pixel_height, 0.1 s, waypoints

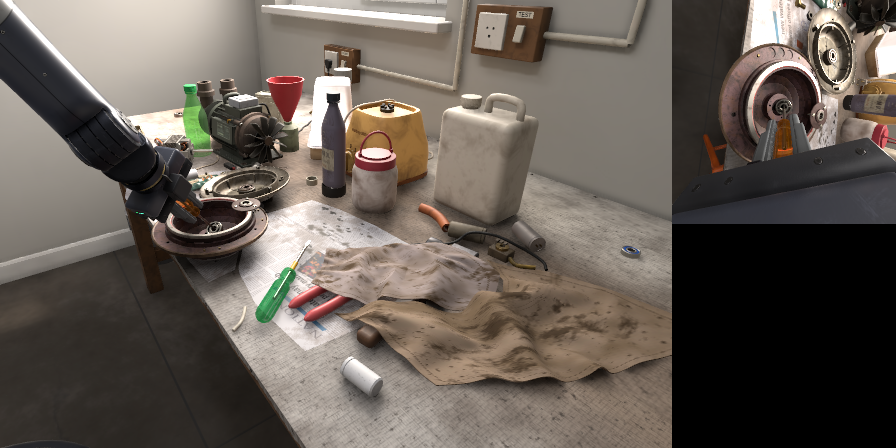R -258 359 685, 22 79 57, 29 -62 73, 19. Base. Camera 461, 0 49 87, 100 0 0

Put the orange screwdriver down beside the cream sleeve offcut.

R186205114500500500481 B500500500
